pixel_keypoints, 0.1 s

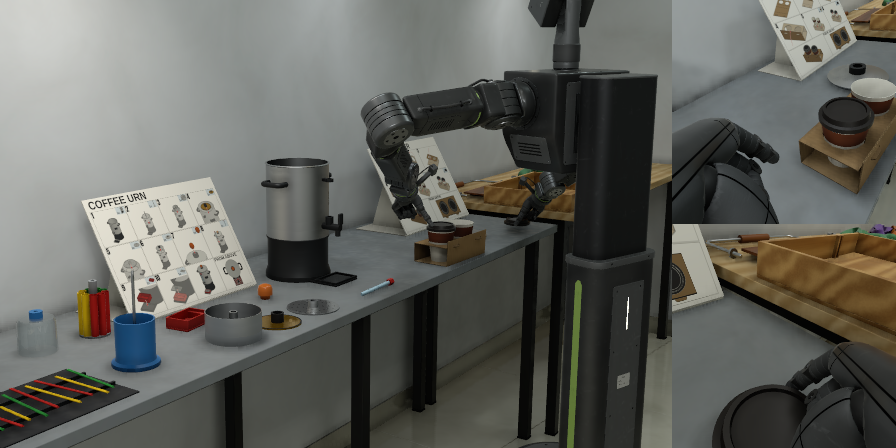R 584 -12 3074, -53 79 30, 25 -20 95, 54, tips 13 -6 104, 13 84 105, 5 37 53, -8 35 48, -18 34 43. L 221 -11 2476, 50 78 37, 38 19 -90, 61, tips 13 11 103, 13 -90 104, 5 -36 62, -9 -34 56, -18 -32 50. Base. Camera 641, 0 -98 -20

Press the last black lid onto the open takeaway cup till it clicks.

R697438488675488487674482483t500512502i500488502m500500500r500500500l500500500 L562437500590496501577488499t500500500i500500500m500500500r500500500l500500500 B500500500
